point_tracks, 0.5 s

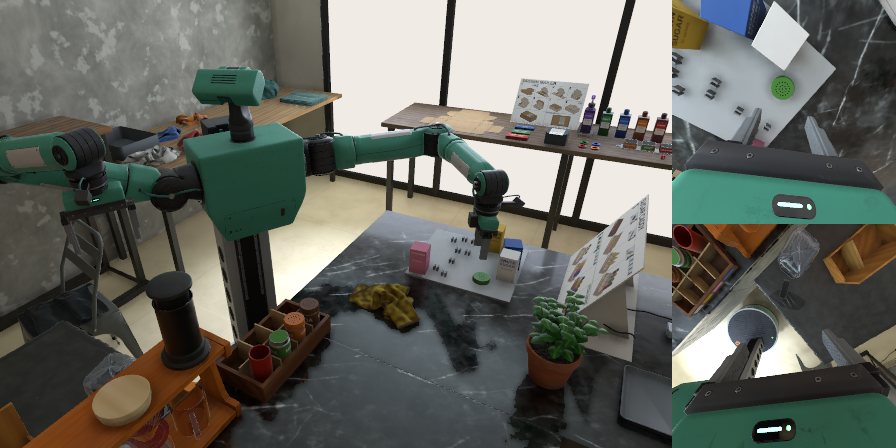R -495 35 1005, 3 87 49, -87 26 -41, 110. L 422 72 1354, 1 87 49, -6 49 -87, 65. Base. Camera 863, -3 -87 -49
0: (90.9, 188.9, 0.946)
1: (138.2, 231.0, 1.032)
2: (73.7, 247.5, 0.978)
10: (485.5, 211.1, 1.295)
11: (482.8, 255.5, 1.317)
12: (476.5, 239.9, 1.391)
base: (0.000, 0.000, 0.000)

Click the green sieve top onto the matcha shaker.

0: (90.7, 188.9, 0.946)
1: (138.1, 231.1, 1.032)
2: (73.5, 247.6, 0.978)
10: (490.6, 209.9, 1.301)
11: (488.8, 254.1, 1.322)
12: (481.0, 238.6, 1.396)
